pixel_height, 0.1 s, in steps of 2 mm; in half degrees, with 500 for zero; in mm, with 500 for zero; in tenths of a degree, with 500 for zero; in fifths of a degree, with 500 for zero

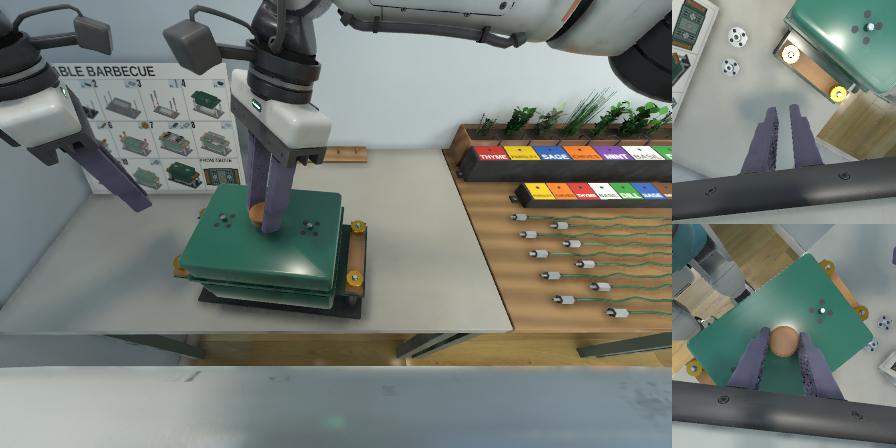R -106 277 213, -29 93 -23, -62 0 78, 37. L -311 281 247, 0 100 0, 64 0 -77, 16. Base. Head 0 55. Camera 1294, 0 82 57, 100 0 0

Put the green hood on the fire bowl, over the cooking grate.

R263215506500500500490 L135196506 B500500500
